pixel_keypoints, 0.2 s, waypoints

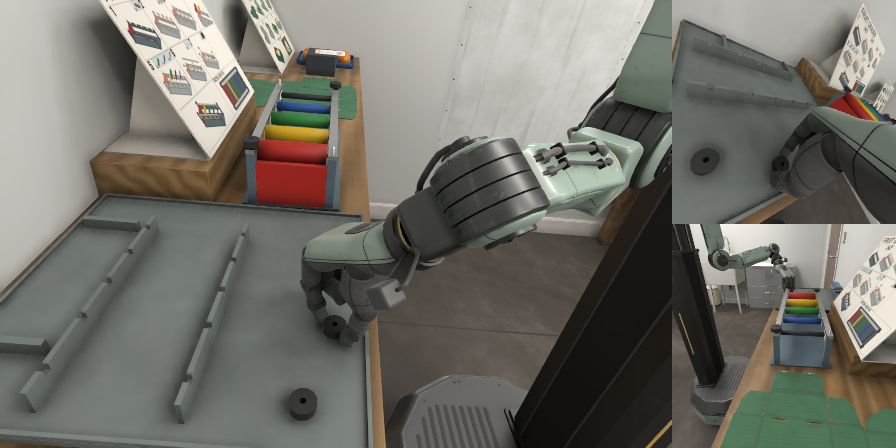R -1 119 504, -8 83 55, -70 -44 56, 13, tips 20 33 149, 20 80 150, 8 52 89, -13 48 80. Base. Camera 1268, 8 -83 -55

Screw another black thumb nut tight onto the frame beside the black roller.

R507526500504651508493637493t500505498i500494498m500500499r500500498 B500500500
